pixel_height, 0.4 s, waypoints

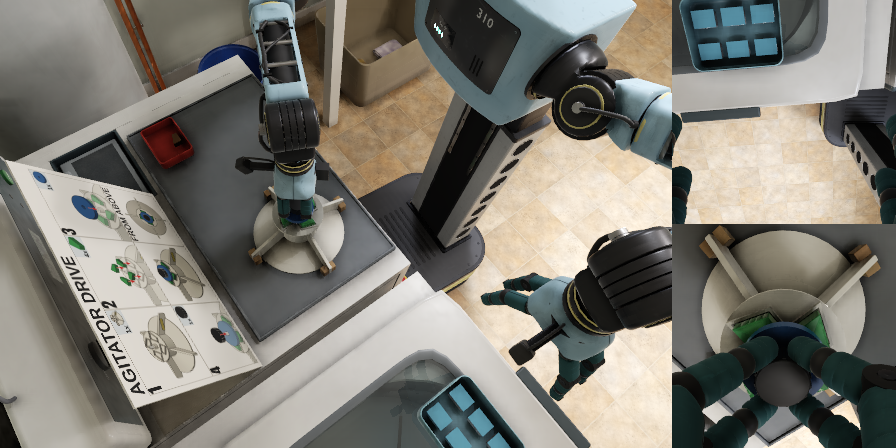R -35 748 395, 0 100 0, 3 0 100, 5, tips 19 -11 131, 19 10 131, -19 10 131, -19 -12 131. L 271 583 128, 0 100 0, -51 0 86, 112, tips 19 66 131, 19 -66 131, -19 -66 131, -19 66 131. Base. Camera 882, 4 90 43, 100 -4 0

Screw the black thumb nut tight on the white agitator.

R297201135499535500495t499509496i500485493m500488494r500513495 L533335300500500500500 B500500500
